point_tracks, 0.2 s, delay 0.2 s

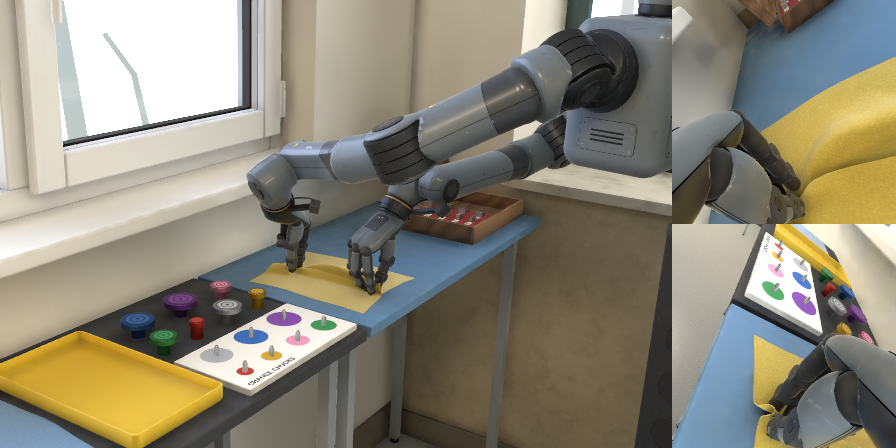R 70 115 1637, -3 95 31, -79 16 -59, 2, tips 16 35 124, 24 55 126, 6 53 125, -13 40 67. L -83 76 1745, -4 95 30, -30 27 -92, 4, tips 18 -31 125, 24 -52 125, 6 -50 125, -13 -40 66. Base. Camera 618, 3 -95 -30
0: (374.8, 223.5, 1.600)
1: (376.2, 282.6, 1.644)
2: (367.3, 284.9, 1.631)
3: (0.016, 0.035, 0.124)
4: (0.024, 0.055, 0.126)
5: (0.006, 0.053, 0.125)
6: (-0.013, 0.040, 0.067)
10: (295.7, 203.7, 1.710)
11: (291.9, 262.6, 1.734)
12: (295.9, 259.0, 1.756)
13: (0.018, -0.031, 0.125)
14: (0.024, -0.052, 0.125)
15: (0.006, -0.050, 0.125)
16: (-0.013, -0.040, 0.066)
base: (0.000, 0.000, 0.000)

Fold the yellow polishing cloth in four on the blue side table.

0: (374.6, 226.3, 1.603)
1: (376.2, 285.2, 1.646)
2: (368.1, 287.4, 1.635)
3: (0.019, 0.056, 0.117)
4: (0.023, 0.040, 0.121)
5: (0.006, 0.041, 0.120)
6: (-0.013, 0.040, 0.065)
10: (295.2, 206.4, 1.712)
11: (291.9, 264.9, 1.739)
12: (295.3, 261.7, 1.757)
13: (0.021, -0.069, 0.108)
14: (0.023, -0.032, 0.116)
15: (0.006, -0.034, 0.115)
16: (-0.013, -0.040, 0.063)
